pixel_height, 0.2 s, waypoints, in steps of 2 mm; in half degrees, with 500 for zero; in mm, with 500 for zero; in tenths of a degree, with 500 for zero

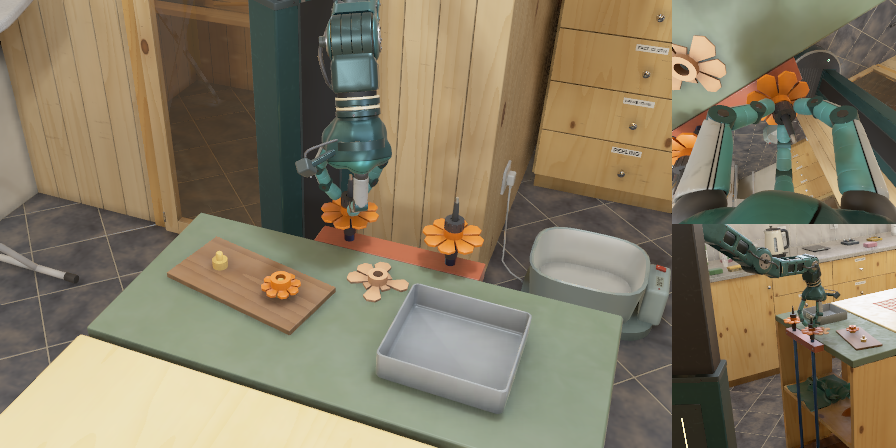R 26 618 968, -5 96 28, -18 -29 94, 27, tips 0 -22 152, 19 11 152, -19 11 152. Base. Camera 1576, 0 57 82, 100 -1 0

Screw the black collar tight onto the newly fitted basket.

R350195479500458500511t500494500i505503500m495503500 B500500500
